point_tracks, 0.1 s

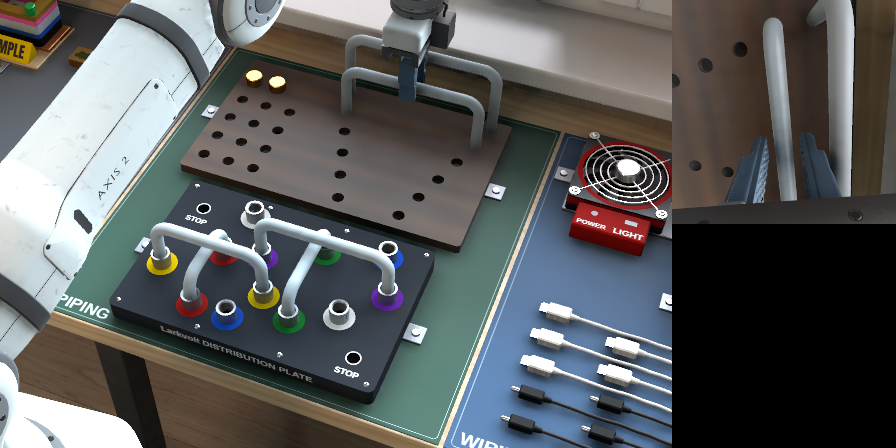R 97 -178 1319, 1 67 74, 38 -69 62, 25. Camera 939, -1 -67 -74
0: (416.1, 4.1, 1.230)
1: (405.3, 93.3, 1.305)
2: (417.3, 71.6, 1.333)

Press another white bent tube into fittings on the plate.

0: (416.1, 3.7, 1.230)
1: (408.7, 86.7, 1.313)
2: (414.1, 77.0, 1.325)
